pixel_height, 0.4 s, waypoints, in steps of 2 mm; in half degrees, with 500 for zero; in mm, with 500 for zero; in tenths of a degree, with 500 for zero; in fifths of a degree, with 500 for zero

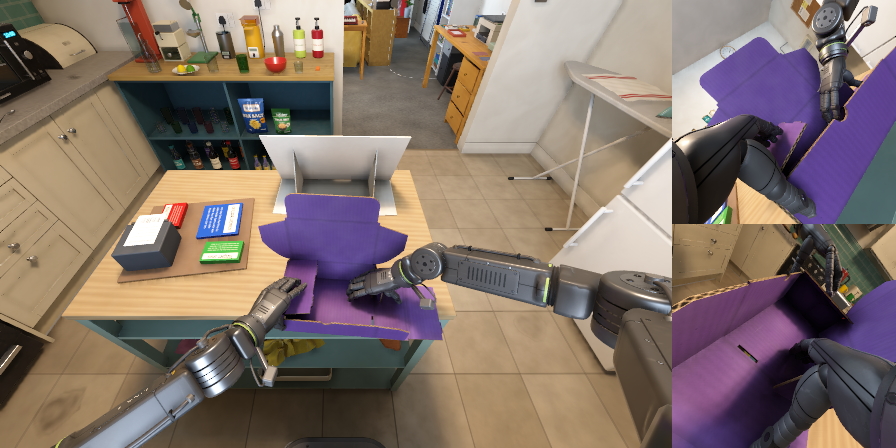R 98 628 320, -2 100 2, -100 -2 7, 81, tips 13 -23 96, 18 102 97, 4 102 97, -11 103 94, -24 98 78. L -99 560 272, 23 86 45, -40 50 -77, 81, tips 14 9 104, 19 -93 103, 3 -91 105, -11 -90 102, -24 -88 86. Base. Head 0 47. Camera 1493, 0 73 68, 100 0 0

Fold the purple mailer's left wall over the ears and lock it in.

R374302428498499498500t501500500i500500500m503490504r500500500l500501498 L289312455497530502500t498499501i499503501m502502500l500500500 B500500500
